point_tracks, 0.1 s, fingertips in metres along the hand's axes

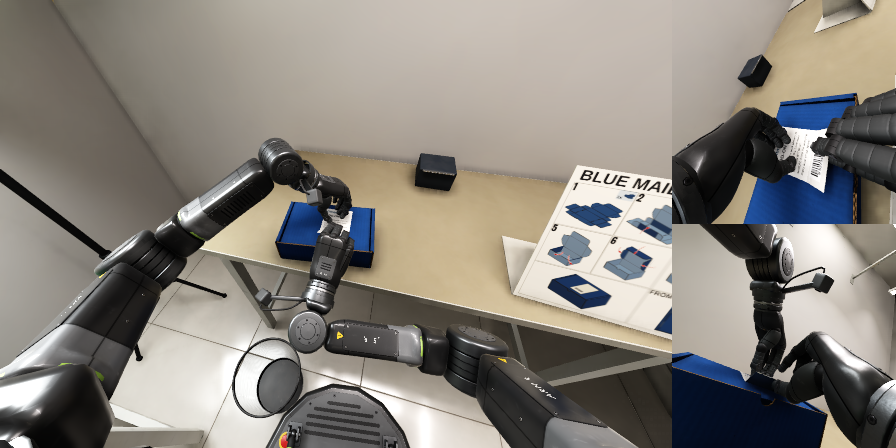R -6 19 536, 20 -42 89, 21 -86 -46, 7, tips 15 29 125, 16 58 125, 7 44 69, -10 41 61, -21 41 55. L -2 -21 598, 3 67 74, -86 39 -32, 21, tips 16 -29 123, 21 -64 125, 4 -65 125, -12 -68 122, -28 -70 110. Base. Head 6 41. Camera 1312, -1 -68 -74
0: (319.6, 259.4, 0.429)
1: (331.4, 235.8, 0.542)
2: (333.6, 226.1, 0.529)
3 thumb: (0.015, 0.029, 0.125)
4 index: (0.016, 0.058, 0.125)
5 middle: (0.007, 0.044, 0.069)
6 ring: (-0.010, 0.041, 0.061)
7 little: (-0.021, 0.041, 0.055)
10: (332.6, 178.4, 0.508)
11: (327.7, 218.1, 0.591)
12: (340.9, 212.2, 0.604)
13 thumb: (0.016, -0.029, 0.123)
14 index: (0.021, -0.064, 0.125)
15 middle: (0.004, -0.065, 0.125)
16 ring: (-0.012, -0.068, 0.122)
17 little: (-0.028, -0.070, 0.110)
base: (0.000, 0.000, 0.000)
head: (0.111, 0.723)

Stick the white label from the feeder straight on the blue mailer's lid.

0: (319.1, 260.7, 0.425)
1: (330.6, 237.9, 0.539)
2: (333.6, 225.5, 0.523)
3 thumb: (0.015, 0.025, 0.124)
4 index: (0.015, 0.066, 0.125)
5 middle: (0.007, 0.044, 0.071)
6 ring: (-0.010, 0.041, 0.063)
7 little: (-0.021, 0.039, 0.058)
10: (332.6, 181.1, 0.514)
11: (327.6, 220.1, 0.597)
12: (340.8, 214.3, 0.610)
13 thumb: (0.015, -0.030, 0.123)
15 middle: (0.004, -0.067, 0.125)
17 little: (-0.028, -0.070, 0.109)
